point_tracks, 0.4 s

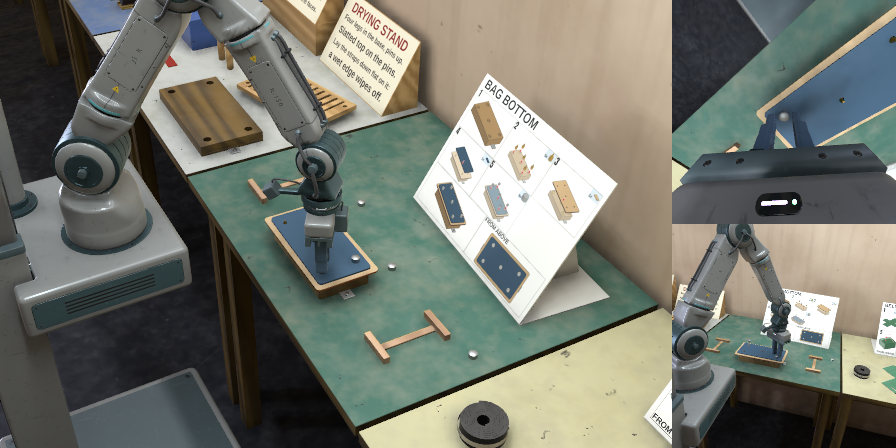R -24 65 1598, 0 80 60, 9 -60 80, 23. Base. Camera 1090, 0 -80 -60
0: (320.7, 205.1, 1.526)
1: (320.2, 267.2, 1.581)
2: (322.8, 251.9, 1.615)
base: (0.000, 0.000, 0.000)

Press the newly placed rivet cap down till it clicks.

0: (321.0, 204.3, 1.525)
1: (320.3, 266.4, 1.580)
2: (322.9, 251.2, 1.615)
